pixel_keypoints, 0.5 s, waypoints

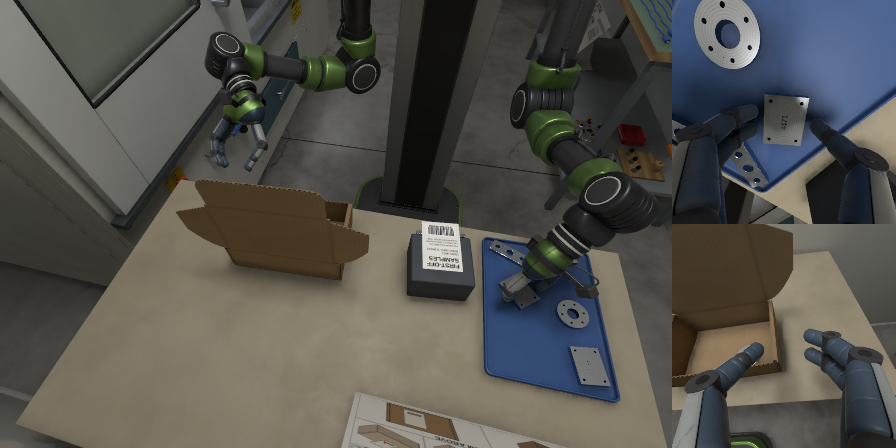R -218 -136 740, -18 98 2, -97 -18 18, 44, tips 0 -31 145, 12 30 147, -12 30 147. L 374 128 677, 5 60 80, -90 37 -22, 57, tips 0 38 146, 12 -36 146, -12 -37 146. Base. Camera 1472, -4 -58 -82

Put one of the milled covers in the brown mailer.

R409325500414409499385403501t500500500i500500500m500500501 L709554508667610511700584510t500501499i500499500m500499500 B500500500
